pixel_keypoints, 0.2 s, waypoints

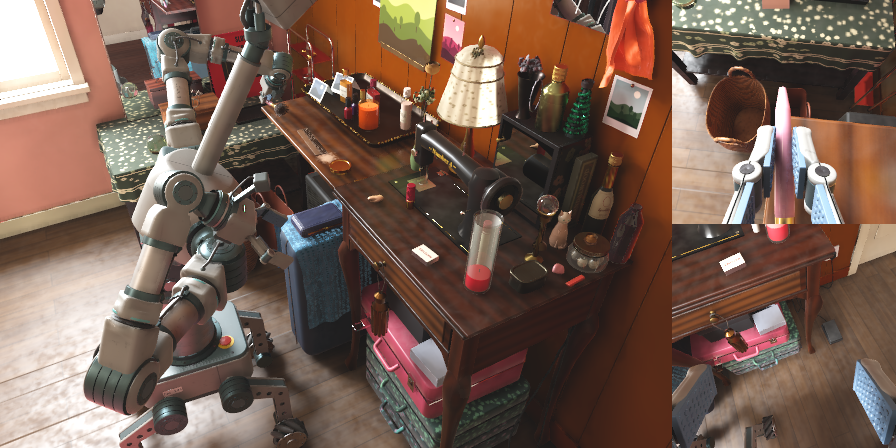R -89 33 986, 75 39 53, 15 67 -72, 96. L -240 -433 1862, -33 24 91, 86 -33 40, 12. Base. Camera 1619, -3 -79 -62

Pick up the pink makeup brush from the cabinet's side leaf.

R395486500448494500453560500 L426293496422319495417320498 B500500500
